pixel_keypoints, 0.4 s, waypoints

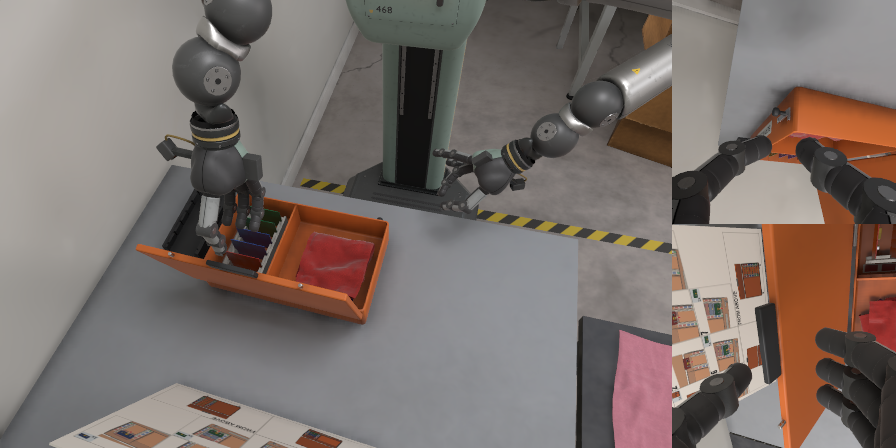R -155 10 671, -2 80 60, 30 -56 77, 45, tips 0 -32 145, 23 30 146, 0 30 147, -23 30 146. L 227 -55 943, -66 43 62, 1 83 -56, 16, tips 0 18 145, 23 -103 129, 0 -16 147, -23 -102 129. Base. Camera 896, -9 -55 -83

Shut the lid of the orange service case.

R381410490379541485401500492t500499500i500501500m500501500r500500500 L661418512611467510608451507t500500500i500501501m500500500r500500500 B500500500
